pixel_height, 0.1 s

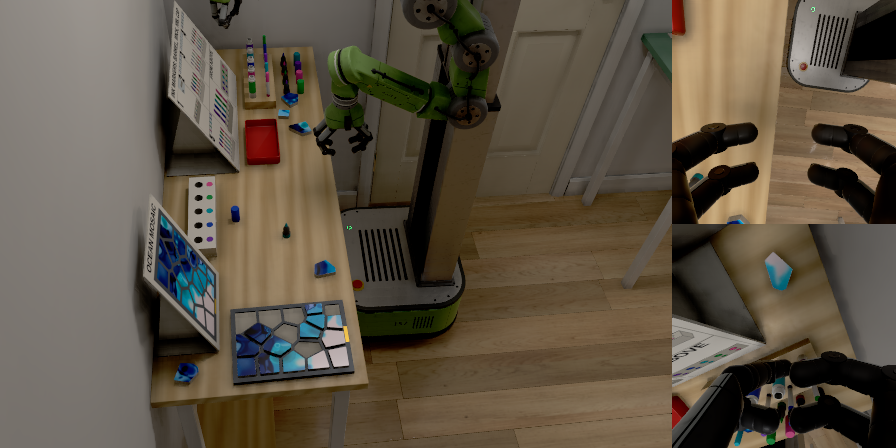R -276 1144 1779, 0 100 0, 30 0 95, 0, tips 0 0 147, 18 11 108, -18 11 109, -18 -11 108. L 65 1176 1286, 0 100 0, 98 0 21, 40, tips 19 28 131, 18 -28 130, -18 -28 131, -18 28 130. Base. Camera 1302, 3 75 66, 100 -4 0

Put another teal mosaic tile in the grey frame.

R225026148500480500500t500500501i500500500m500500500r500500500 L341148126i500500500m500500500r500500500 B500500500
